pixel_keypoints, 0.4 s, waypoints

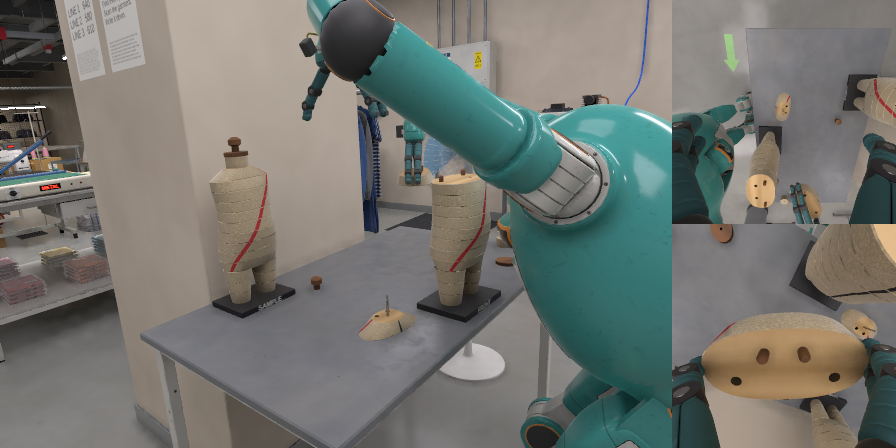R 208 -126 1177, 7 97 25, -24 26 -94, 126, tips 0 -88 137, 12 86 139, -12 87 138. L 9 -195 819, 7 97 25, -71 -13 69, 126, tips 0 91 135, 12 -90 136, -12 -90 136. Base. Camera 1195, -7 -97 -24

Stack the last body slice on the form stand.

R603322399615394397591405405t500514507i500492504m500487506 L499235499i500500500m500501501 B500500500
